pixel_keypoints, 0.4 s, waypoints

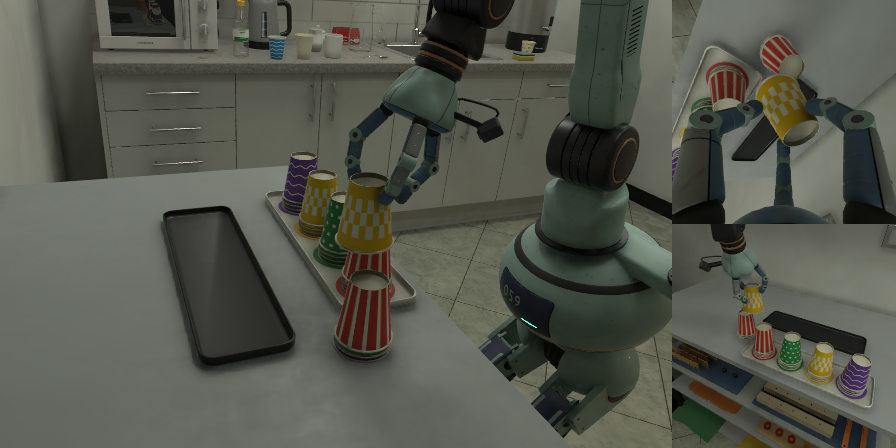R 59 -47 673, -40 89 21, -76 -19 -62, 56, tips 0 -35 146, 32 18 147, -32 18 147. Base. Camera 1306, 7 -89 -44

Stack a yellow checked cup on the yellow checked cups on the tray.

R565286617543414608508393639t500500500i497500500m504500500 B500500500
